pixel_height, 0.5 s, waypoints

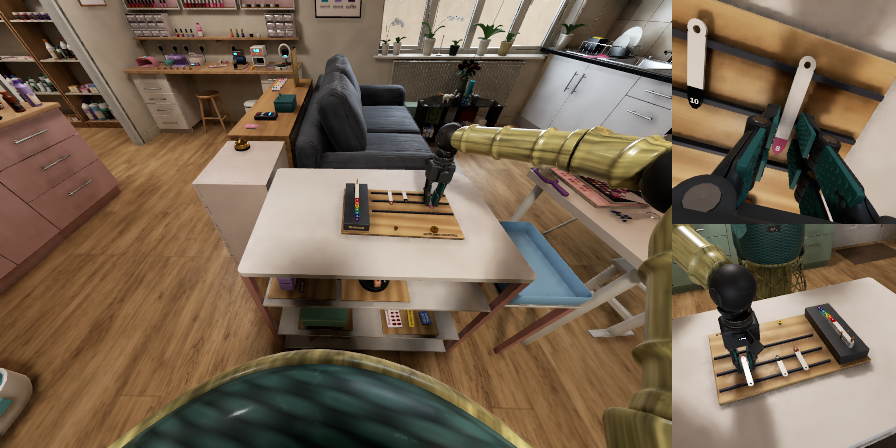R 365 539 679, -1 99 -13, 100 0 -6, 20. Camera 578, 0 70 71, 100 0 0

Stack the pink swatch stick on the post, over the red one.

R430196050500500500487
